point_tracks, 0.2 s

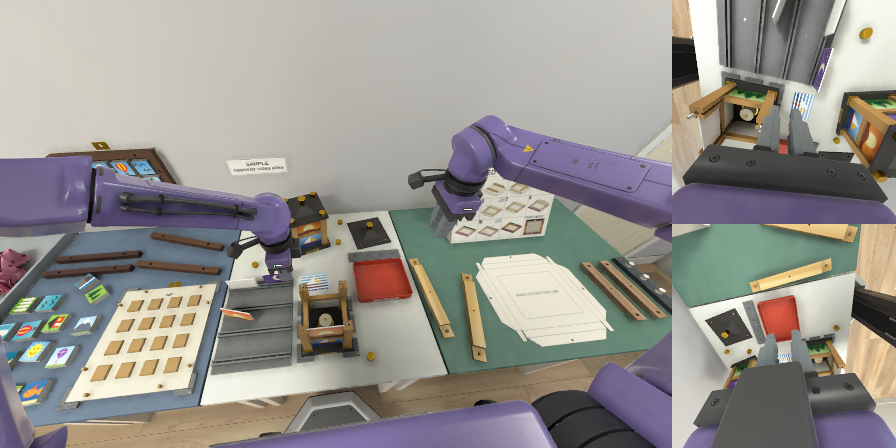R 242 9 530, 0 67 74, 9 74 -67, 22. L -126 124 575, 1 68 73, -13 -73 67, 17. Base. Camera 701, 0 -67 -74
0: (458.1, 186.7, 0.441)
1: (434.0, 220.3, 0.544)
2: (441.0, 233.7, 0.516)
10: (276.7, 242.4, 0.487)
11: (286.0, 265.1, 0.588)
12: (285.8, 277.5, 0.563)
base: (0.000, 0.000, 0.000)

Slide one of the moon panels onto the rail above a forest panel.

0: (457.9, 186.6, 0.441)
1: (433.9, 220.2, 0.544)
2: (440.8, 233.6, 0.516)
10: (271.8, 243.2, 0.547)
11: (280.9, 263.4, 0.648)
12: (280.6, 274.6, 0.624)
